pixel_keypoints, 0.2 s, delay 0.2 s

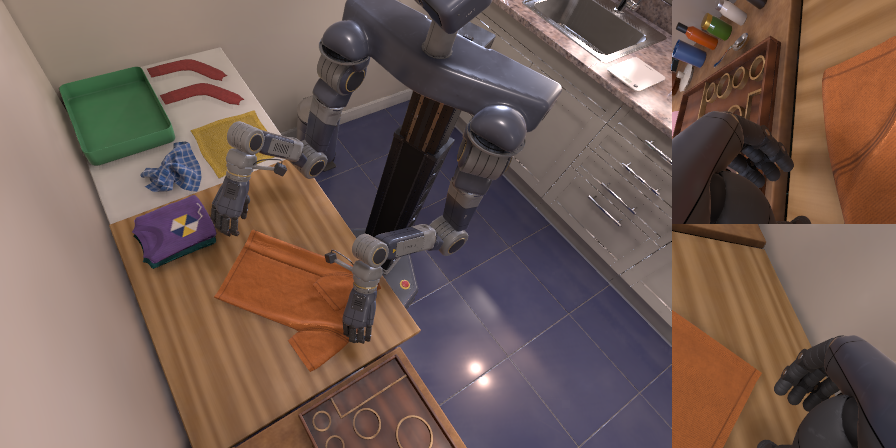R -259 -2 1099, -10 54 84, -31 78 -54, 40, tips 15 19 124, 21 74 125, 4 74 125, -12 75 122, -27 76 109. L 58 270 1101, 16 59 79, 39 -78 50, 40, tips 15 -19 124, 21 -74 125, 4 -74 125, -13 -75 122, -28 -77 109. Base. Camera 1945, 10 -54 -84

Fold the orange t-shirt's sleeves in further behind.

R398458500t500500500i500500500r500500500l500500500 L500638456504650464496682460t500500500l500500500 B500500500
